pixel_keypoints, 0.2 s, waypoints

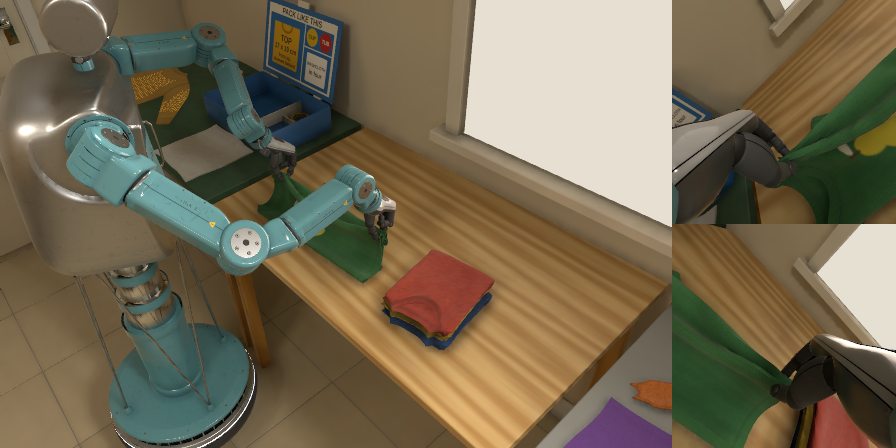R 104 25 1357, 0 81 58, 73 -40 56, 0, tips 16 39 123, 16 57 124, 6 45 63. L -147 -135 1576, -1 81 59, -74 39 -55, 0, tips 15 -38 122, 16 -58 124, 6 -45 63. Base. Camera 989, -7 -77 -64

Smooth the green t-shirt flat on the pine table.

R544452500537517499545510502t501505498i501494498m500500500 L446371500445429500450426500t500497499i500503499m500501501
